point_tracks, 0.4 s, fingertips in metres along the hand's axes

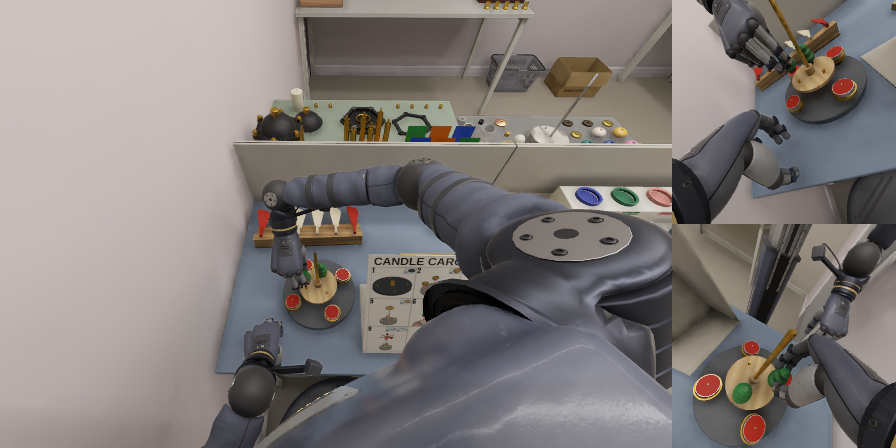R -83 131 733, 17 56 81, -2 82 -57, 18, tips 15 30 124, 24 63 125, 7 63 125, -10 42 56, -22 42 51. L -140 293 680, 0 57 82, 18 81 -56, 44, tips 15 -17 125, 24 -76 126, 6 -76 125, -10 -40 66, -22 -39 59. Base. Head -35 55. Camera 1575, 0 -57 -82
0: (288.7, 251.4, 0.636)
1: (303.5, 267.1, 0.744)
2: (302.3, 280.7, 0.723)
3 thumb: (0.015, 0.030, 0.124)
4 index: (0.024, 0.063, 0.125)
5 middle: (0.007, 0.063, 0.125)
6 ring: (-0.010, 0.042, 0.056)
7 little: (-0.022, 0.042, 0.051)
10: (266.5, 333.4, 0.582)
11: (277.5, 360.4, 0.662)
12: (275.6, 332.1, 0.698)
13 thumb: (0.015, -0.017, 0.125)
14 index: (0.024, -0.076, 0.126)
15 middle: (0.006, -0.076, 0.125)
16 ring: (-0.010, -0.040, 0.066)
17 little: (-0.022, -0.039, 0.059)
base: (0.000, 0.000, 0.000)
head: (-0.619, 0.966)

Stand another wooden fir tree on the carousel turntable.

0: (288.7, 256.6, 0.637)
1: (303.2, 274.0, 0.741)
2: (302.7, 282.3, 0.728)
3 thumb: (0.016, 0.043, 0.121)
4 index: (0.023, 0.057, 0.124)
5 middle: (0.006, 0.057, 0.123)
6 ring: (-0.011, 0.042, 0.056)
7 little: (-0.022, 0.042, 0.050)
10: (266.4, 333.4, 0.582)
11: (277.4, 360.4, 0.663)
12: (275.5, 332.0, 0.699)
15 middle: (0.006, -0.077, 0.125)
17 little: (-0.021, -0.039, 0.060)
head: (-0.617, 0.966)
